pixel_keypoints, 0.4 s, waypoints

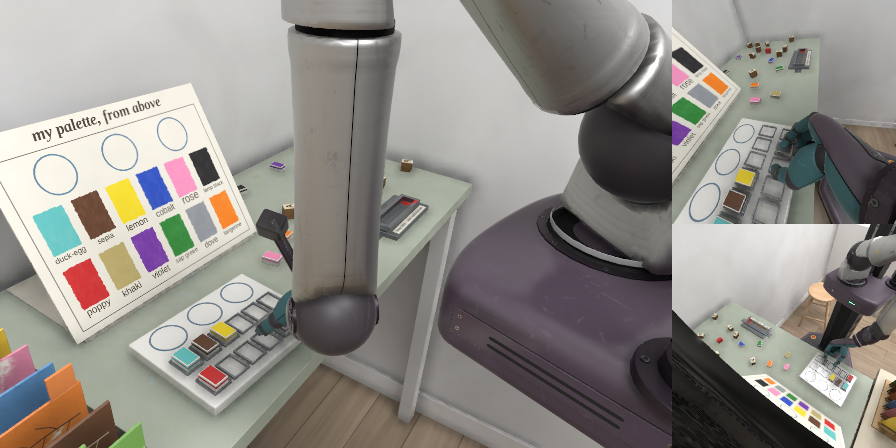R -79 127 669, -64 45 62, 56 -27 78, 15, tips 15 25 124, 17 66 124, 7 43 73, -10 41 63, -22 39 56. Base. Camera 496, 6 -86 -50

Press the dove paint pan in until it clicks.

R499610512430669507450649512t500500501i498505503m500500501r500500502l500500503 B500500500
